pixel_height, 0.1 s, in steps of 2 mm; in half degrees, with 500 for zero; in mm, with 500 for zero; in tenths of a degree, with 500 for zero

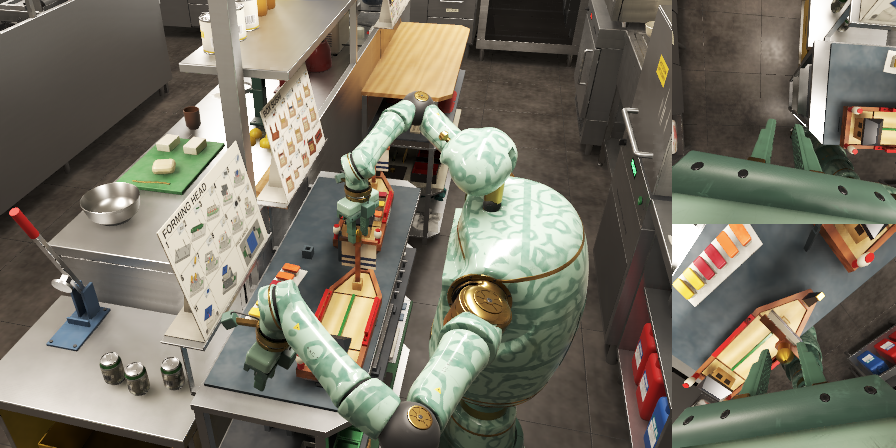R 39 957 1339, 0 100 1, 70 -1 71, 36. L -153 904 805, -23 97 11, 42 0 91, 24. Base. Camera 2081, -1 57 82, 100 2 0

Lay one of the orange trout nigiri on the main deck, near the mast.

R357231566500500500500 B500500500
